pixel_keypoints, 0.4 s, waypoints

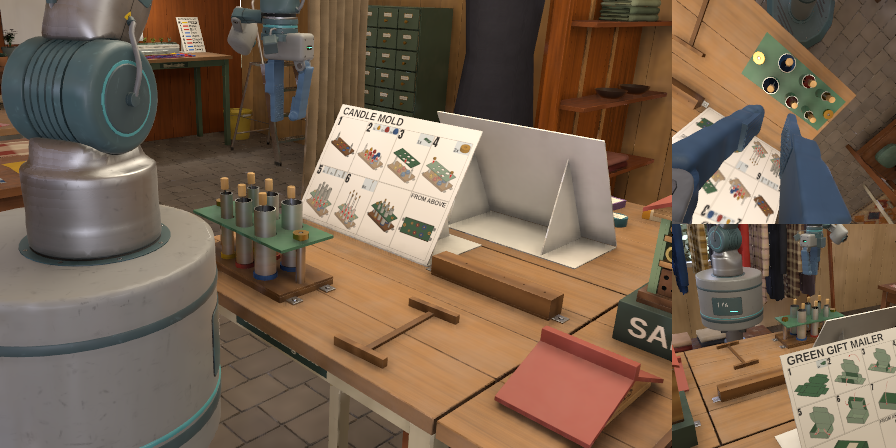R -105 -204 1216, -3 95 32, -90 -17 40, 26. Base. Camera 522, 3 -94 -33

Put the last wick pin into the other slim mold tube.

R445245502455345502434342502 B500500500
